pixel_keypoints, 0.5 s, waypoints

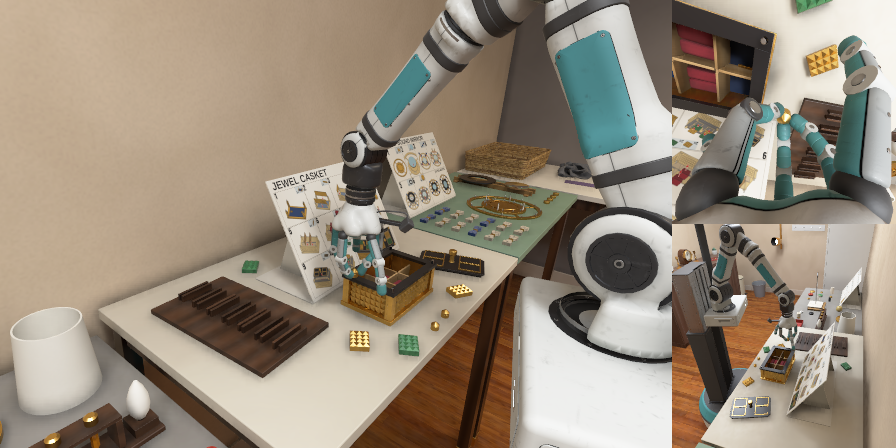R 39 95 879, -6 94 35, -97 3 -24, 12, tips 0 -13 146, 89 -28 145, 9 12 146, -9 12 147, -100 -32 140. Base. Camera 518, 5 -94 -35

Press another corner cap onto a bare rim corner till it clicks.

R563496493560574496553579490t500518489i501500500m489486490r511485489l499500500 B500500500
